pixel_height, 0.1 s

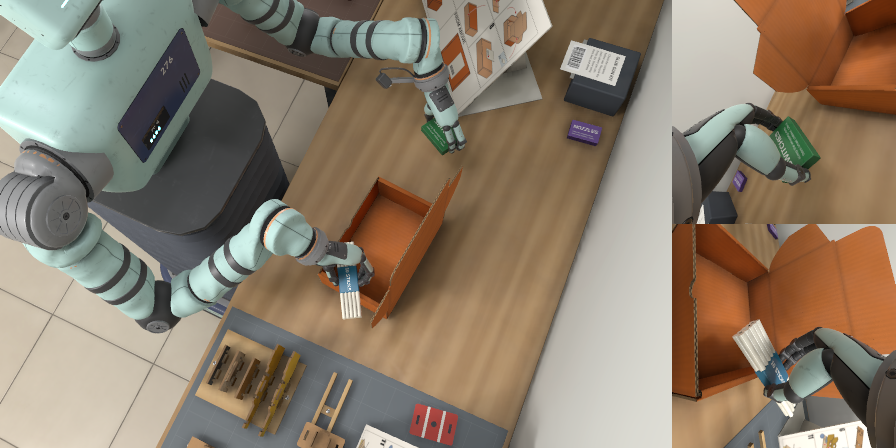R -74 1088 288, 6 93 -37, 100 -3 9, 30, tips 11 13 104, 18 55 105, 3 56 106. L 105 1090 577, 3 100 -2, -55 3 83, 65, tips 12 -2 105, 17 -79 106, 4 -80 105. Base. Camera 1212, -9 94 34, 100 9 0

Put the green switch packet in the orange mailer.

R364254119500516499486t502521496i499488496m500493498 L435136121499517501485t500480499i499513501m500507500 B500500500
